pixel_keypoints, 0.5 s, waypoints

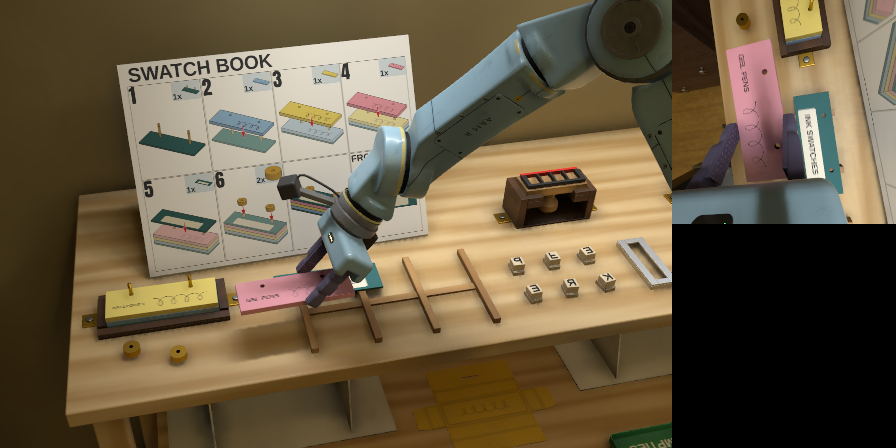R -38 59 1043, -61 70 37, -24 -61 76, 51. Base. Camera 763, 0 -79 -62

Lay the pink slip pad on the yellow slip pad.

R426456515375572519371529511
